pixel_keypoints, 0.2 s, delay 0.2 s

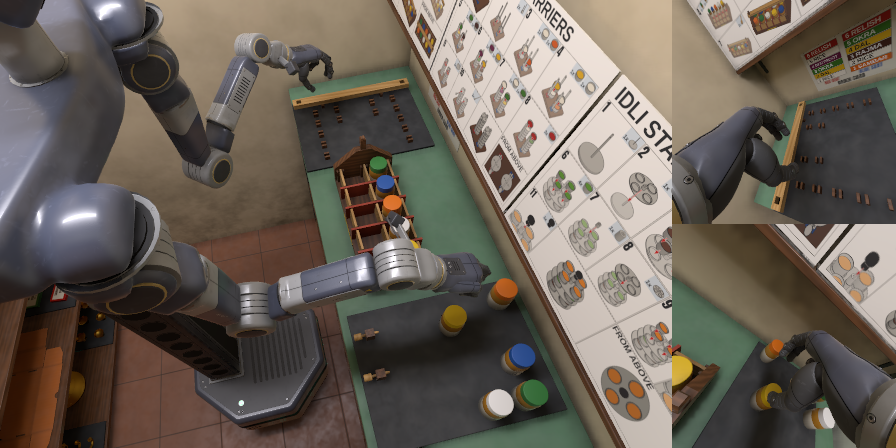R 240 117 812, 20 48 85, 95 -31 -5, 58, tips 15 10 124, 24 84 125, 6 83 125, -10 40 66, -22 39 60. L -46 -407 1140, 31 41 86, -70 71 -9, 45, tips 15 -17 124, 24 -77 125, 6 -77 125, -10 -41 66, -22 -39 59. Base. Camera 944, -6 -52 -85

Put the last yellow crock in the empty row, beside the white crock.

R626594529604632525638617526t500500500i500500500m500500500r500500500l500500500 L467236500474299500492273500t500500500i500500500m500500500r500500500l500500500 B500500500
